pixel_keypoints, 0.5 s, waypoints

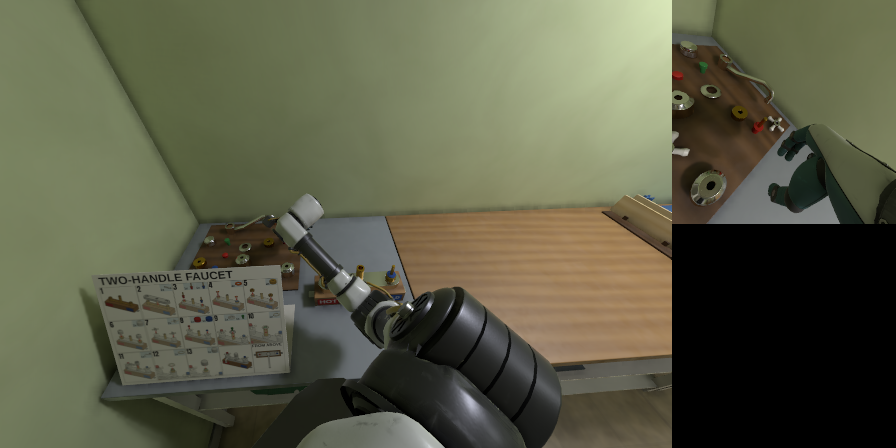R -123 46 786, 0 74 67, -30 -64 70, 40, tips 15 19 124, 24 75 126, 7 75 125, -10 41 65, -21 39 59. Base. Head -48 42. Camera 689, 0 -74 -67

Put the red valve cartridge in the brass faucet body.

R444465568454512564446495560t500500500r500500499l501500500 B500500500 E501500
